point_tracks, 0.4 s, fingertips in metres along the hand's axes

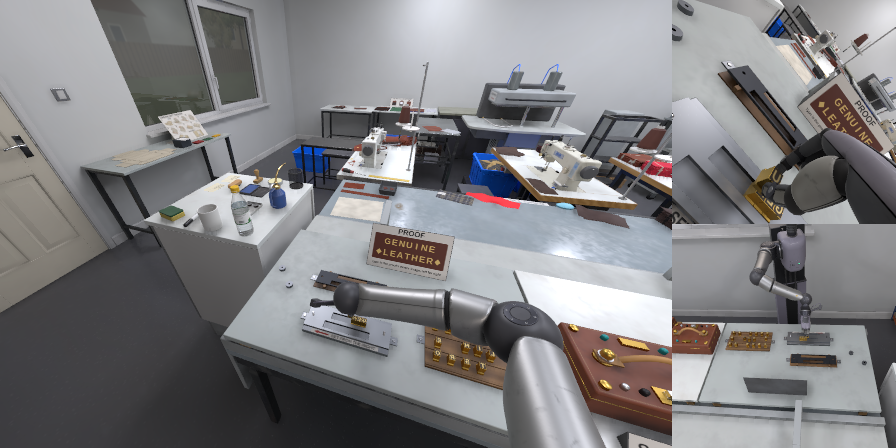R 47 252 694, 0 83 56, 30 -54 79, 4, tips 13 28 105, 13 52 105, 5 38 53, -9 36 47. Base. Camera 671, 0 -82 -57
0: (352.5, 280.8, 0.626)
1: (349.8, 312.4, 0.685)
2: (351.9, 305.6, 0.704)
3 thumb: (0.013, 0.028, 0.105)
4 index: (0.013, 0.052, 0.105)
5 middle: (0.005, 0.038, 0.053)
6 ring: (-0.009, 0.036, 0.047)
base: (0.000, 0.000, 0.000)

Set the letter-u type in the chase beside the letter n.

0: (347.8, 285.4, 0.641)
1: (345.6, 315.2, 0.701)
2: (347.4, 309.5, 0.717)
3 thumb: (0.014, 0.038, 0.102)
4 index: (0.015, 0.043, 0.103)
